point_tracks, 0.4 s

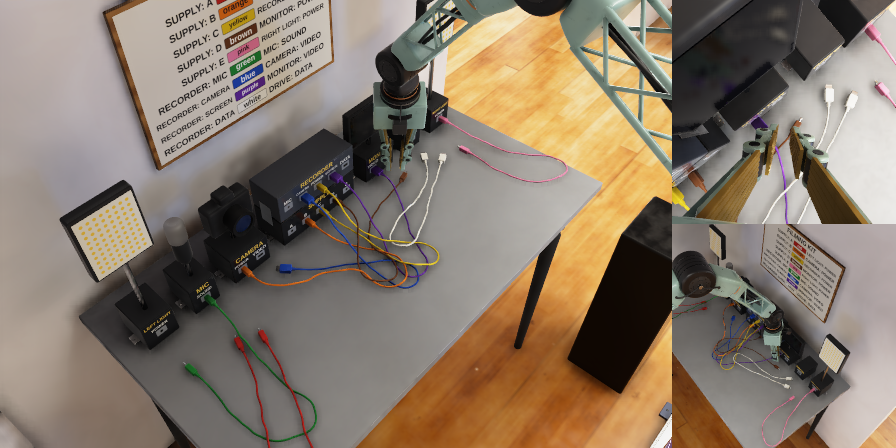R 152 -163 1613, 4 54 84, 100 -1 -4, 22. Base. Camera 1168, -4 -67 -74
0: (396.6, 128.2, 1.512)
1: (386.3, 159.3, 1.614)
2: (402.8, 159.2, 1.612)
base: (0.000, 0.000, 0.000)

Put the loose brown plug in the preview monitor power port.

0: (396.7, 128.3, 1.514)
1: (389.5, 157.9, 1.620)
2: (405.5, 160.8, 1.610)
